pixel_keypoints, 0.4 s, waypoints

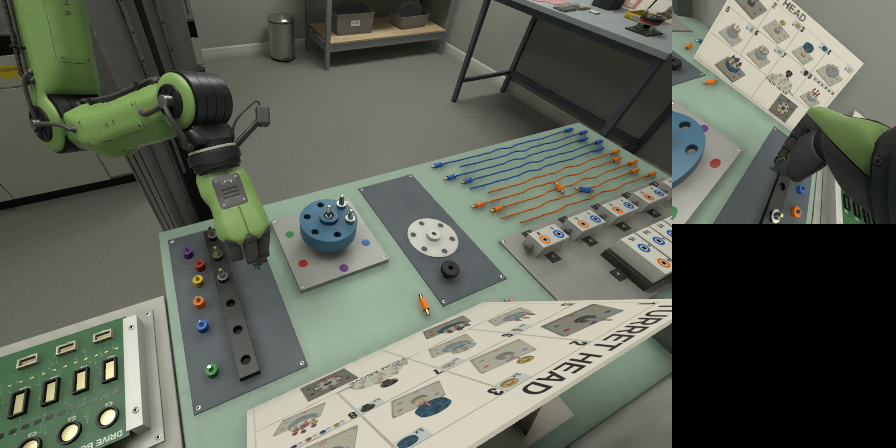R -120 45 494, -5 67 74, 47 67 -58, 0, tips 15 36 124, 16 56 125, 6 44 66, -10 41 57. Base. Camera 1365, 5 -67 -74

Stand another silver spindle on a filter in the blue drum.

R467416563465501549473511555t501509497i502491497m500501498r500500499 B500500500
